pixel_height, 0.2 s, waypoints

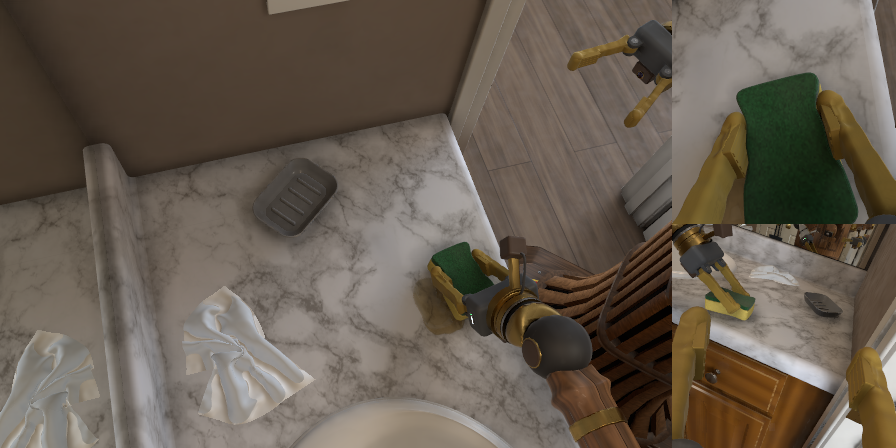R 396 701 538, -83 8 -55, -55 1 84, 100. L 197 813 307, -31 66 68, 91 0 42, 48. Camera 841, 3 91 42, 100 -3 0

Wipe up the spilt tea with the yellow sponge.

R604087141 L453273025500500500499
